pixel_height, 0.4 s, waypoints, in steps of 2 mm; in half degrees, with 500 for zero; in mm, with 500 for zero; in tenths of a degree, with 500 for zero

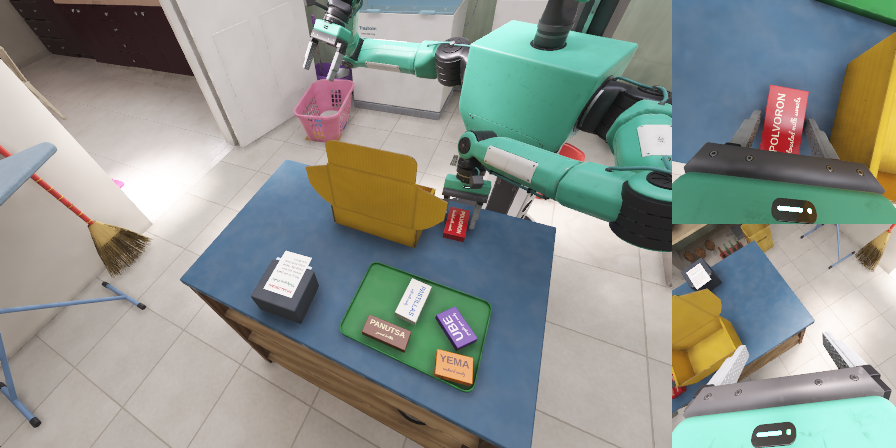R -101 396 915, -48 79 -38, -62 0 78, 110. L 253 685 545, -17 90 -39, -92 0 39, 67. Base. Camera 1508, -10 77 64, 99 12 0

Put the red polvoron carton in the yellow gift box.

R318069556 L456221409500500500492 B500500500
